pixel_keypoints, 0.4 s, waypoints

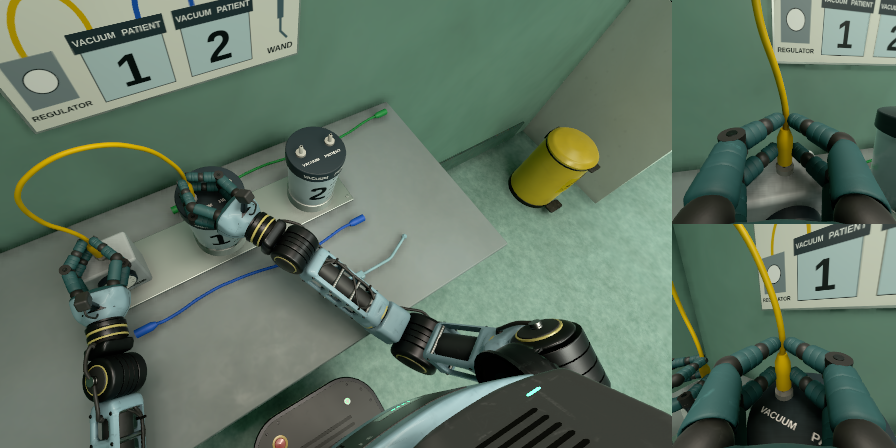R -263 -67 686, -86 -51 3, 45 -74 50, 2, tips 19 -11 132, 19 7 130, -19 12 130, -19 -14 131. L -427 45 666, -36 -89 29, 91 -27 30, 2, tips 19 11 131, 19 -7 132, -19 -11 130, -19 14 130. Base. Camera 831, 13 -46 -88

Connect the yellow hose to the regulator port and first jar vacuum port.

R412500520353456524359446520t500544461i500450438m500451444r500551442 L273638522266541521256544524t500457463i500550435m500549443r500449443 B500500500
